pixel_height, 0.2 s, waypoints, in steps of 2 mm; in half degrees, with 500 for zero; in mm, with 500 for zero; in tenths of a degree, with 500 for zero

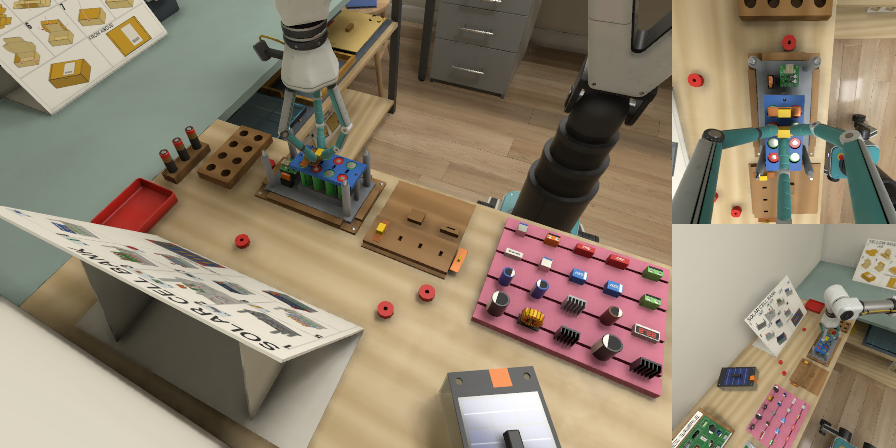R -59 482 527, 0 100 0, 85 0 52, 13, tips 0 -15 199, 13 8 199, -6 4 197. Base. Camera 1409, -5 79 61, 100 7 0

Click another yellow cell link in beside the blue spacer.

R322157456499501500487t500504499i495493497m501499500 B500500500
